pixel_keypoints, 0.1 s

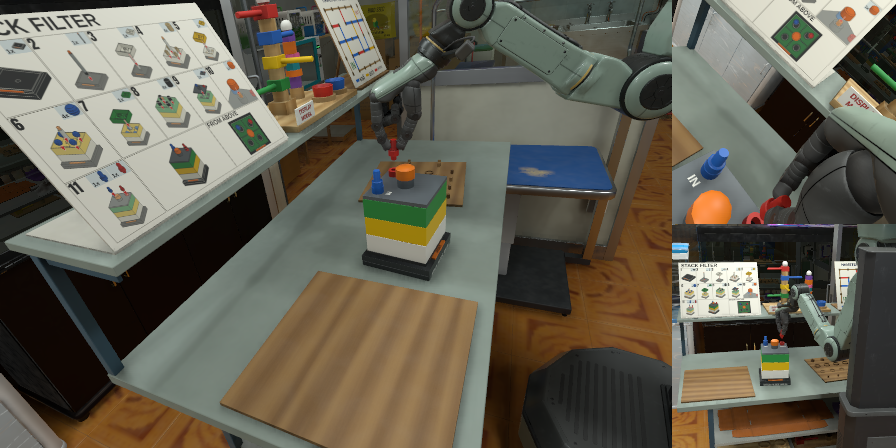R 117 -168 745, 7 85 52, -98 -3 18, 1, tips 19 42 148, 22 69 150, 8 54 76, -14 51 67. Base. Camera 494, -12 -86 -50

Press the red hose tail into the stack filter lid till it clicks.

R558292508560384508553384507t501510497i501492497m500499500r500500500 B500500500
